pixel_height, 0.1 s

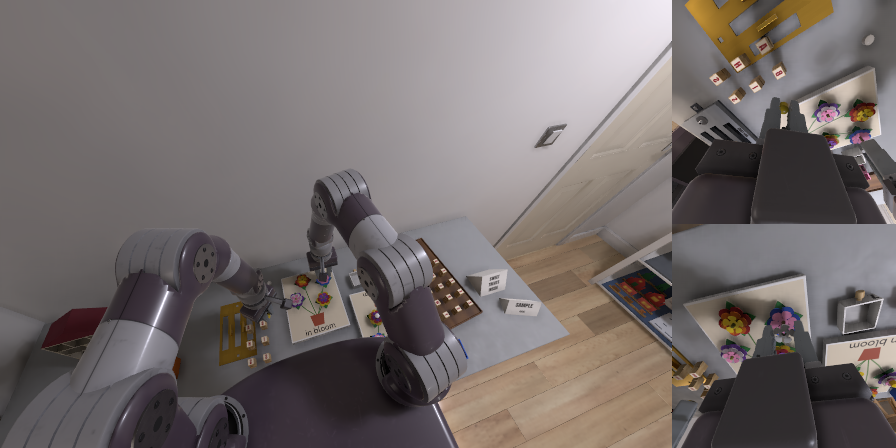R -46 784 427, 0 100 -1, 96 0 27, 29. L -214 751 266, 0 100 0, 40 0 92, 14. Base. Head -17 50. Camera 864, 0 77 64, 100 0 0

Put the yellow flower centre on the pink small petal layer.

R322274072500500500498 L266313114500500500486 B500500500 E501500
